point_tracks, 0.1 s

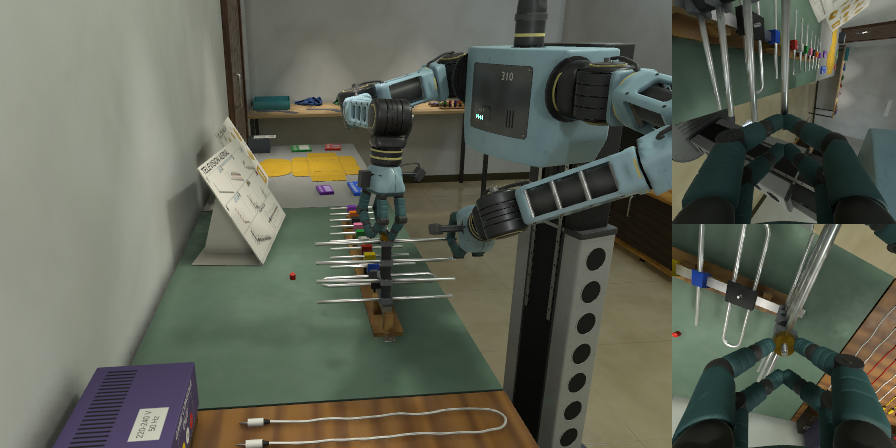R 83 16 1068, -6 96 28, 46 28 -84, 16, tips 19 -16 130, 19 17 131, -19 4 126, -19 -6 127. L 245 27 1078, -7 19 98, -5 -98 18, 0, tips 19 4 130, 19 -6 130, -19 -5 131, -19 6 131. Base. Camera 579, -1 -94 -33
0: (383.5, 170.3, 1.035)
1: (373.2, 228.5, 1.084)
2: (383.0, 233.9, 1.053)
3: (0.019, -0.016, 0.130)
4: (0.019, 0.017, 0.131)
5: (-0.019, 0.004, 0.126)
6: (-0.019, -0.006, 0.127)
10: (479.9, 225.4, 0.961)
11: (459.5, 231.6, 1.080)
12: (460.4, 241.7, 1.077)
13: (0.019, 0.004, 0.130)
14: (0.019, -0.006, 0.130)
15: (-0.019, -0.005, 0.131)
16: (-0.019, 0.006, 0.131)
base: (0.000, 0.000, 0.000)

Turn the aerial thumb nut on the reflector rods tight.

0: (383.4, 169.5, 1.034)
1: (375.0, 228.8, 1.078)
2: (380.8, 232.1, 1.059)
3: (0.019, 0.008, 0.118)
4: (0.018, -0.022, 0.106)
5: (-0.019, -0.022, 0.107)
6: (-0.019, 0.021, 0.108)
10: (479.9, 225.4, 0.961)
11: (459.5, 231.6, 1.081)
12: (460.4, 241.7, 1.077)
13: (0.019, 0.005, 0.129)
14: (0.019, -0.005, 0.129)
15: (-0.019, -0.001, 0.129)
16: (-0.019, 0.002, 0.129)
